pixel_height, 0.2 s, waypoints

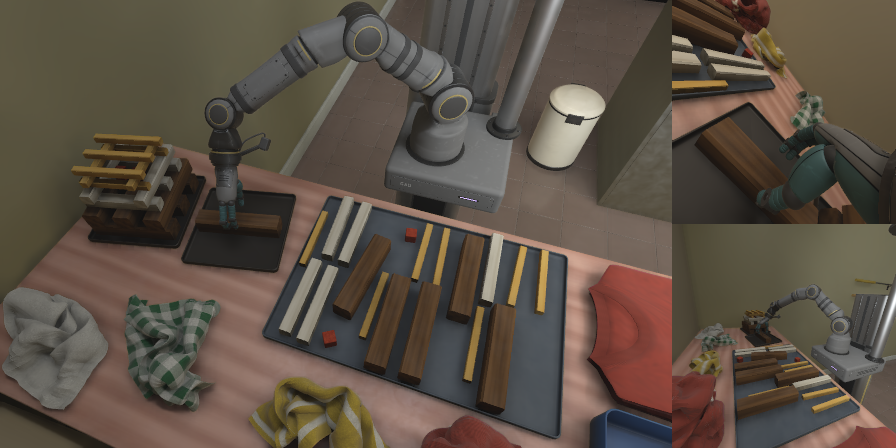R -244 724 582, 0 100 -1, -12 -1 -99, 52, tips 13 7 104, 18 72 105, 3 72 105. Base. Camera 790, -3 80 60, 100 3 0

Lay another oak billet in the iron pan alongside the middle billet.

R248209104500489500501t500500500i500501500m500500500 B500500500
